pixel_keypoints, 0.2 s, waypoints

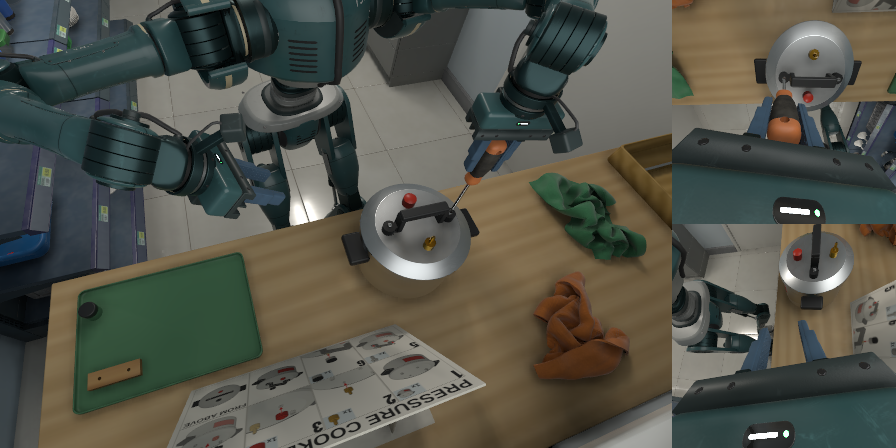R -104 -58 521, 54 7 84, 52 76 -40, 39. L 242 -101 562, -7 51 85, -99 2 -10, 33. Base. Camera 1552, 7 -51 -86

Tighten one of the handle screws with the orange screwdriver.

R363420500424422500440463500 L685318498640406501651407496
